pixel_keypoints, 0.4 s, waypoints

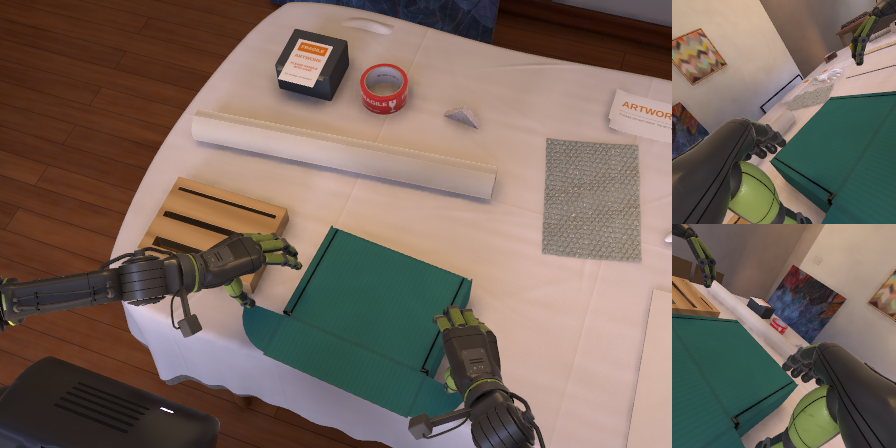R 167 196 1285, -11 15 98, -11 -98 14, 85, tips 15 -3 124, 21 97 125, 4 97 126, -13 97 122, -27 96 107. L -105 94 1370, 48 37 80, -73 67 14, 85, tips 15 3 125, 21 -97 126, 4 -97 126, -13 -97 122, -27 -98 106. Base. Camera 1353, -7 -53 -85

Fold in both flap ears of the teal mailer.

R618739526609763532598669519t500501500i499500500m500499500r500500500l499501500 L388597524416640529455583518t501500500i500500500m500500500r500500500l500500501 B500500500
